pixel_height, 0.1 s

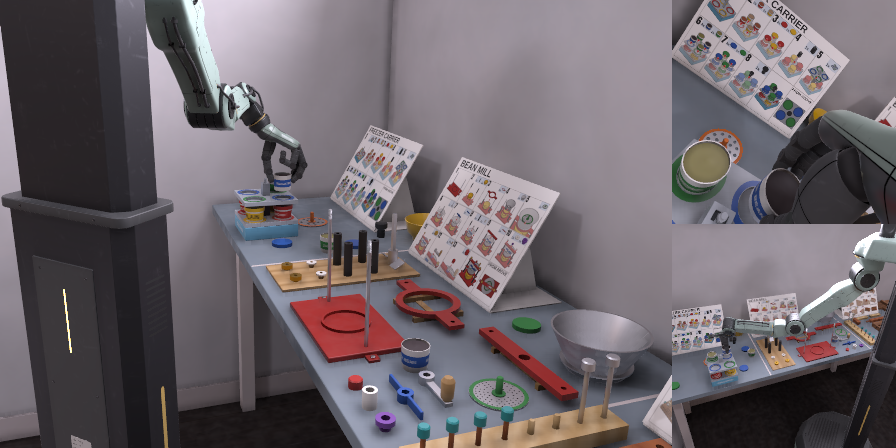R -148 421 1859, 0 100 -1, 96 0 27, 44, tips 20 22 149, 31 85 150, 8 85 150, -13 51 67. Base. Camera 600, 1 29 96, 100 -2 0

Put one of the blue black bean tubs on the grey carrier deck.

R282179167501500500485t501514498i498494499m500492498r500499501
